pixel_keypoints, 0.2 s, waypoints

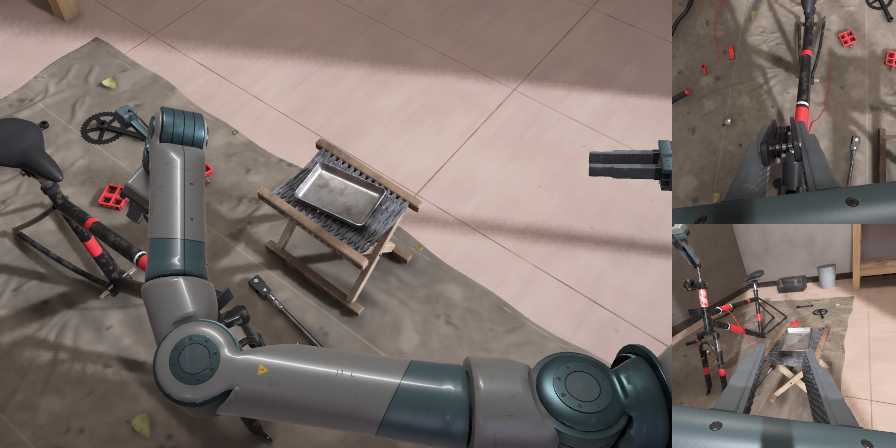R 526 -122 1335, -94 -4 34, 31 -53 79, 45. L -337 -29 1140, -44 37 82, 44 -70 56, 28. Camera 1596, 1 -58 -81

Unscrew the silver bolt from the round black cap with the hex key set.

R821410500 L331408520310465496306477508
